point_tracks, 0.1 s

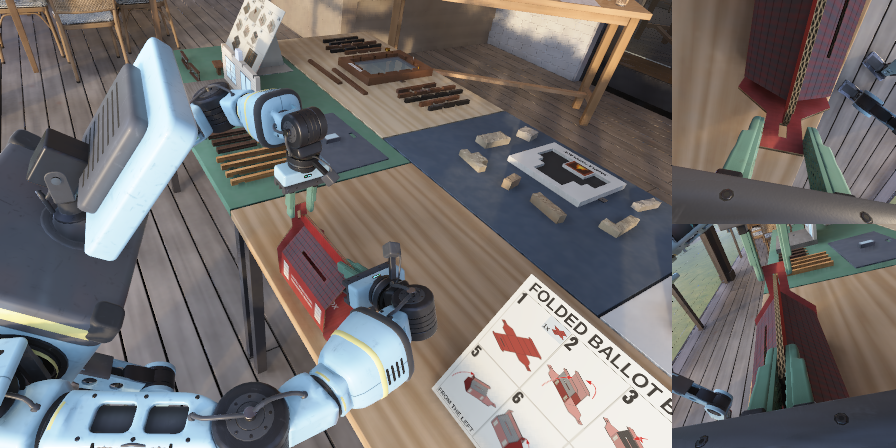R 20 87 882, -53 -29 80, 84 -30 45, 6. L -82 -35 992, -9 75 65, -84 30 -46, 39. Base. Camera 1587, 8 -76 -64
0: (381.1, 289.6, 0.787)
1: (339.7, 267.7, 0.877)
2: (350.2, 263.4, 0.888)
10: (301.5, 163.7, 0.914)
11: (288.1, 211.3, 0.979)
12: (310.6, 204.0, 1.006)
base: (0.000, 0.000, 0.000)

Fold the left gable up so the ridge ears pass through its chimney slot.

0: (381.1, 290.0, 0.788)
1: (340.1, 268.3, 0.878)
2: (349.8, 264.2, 0.889)
10: (305.4, 167.0, 0.904)
11: (293.7, 214.5, 0.971)
12: (312.6, 208.3, 0.993)
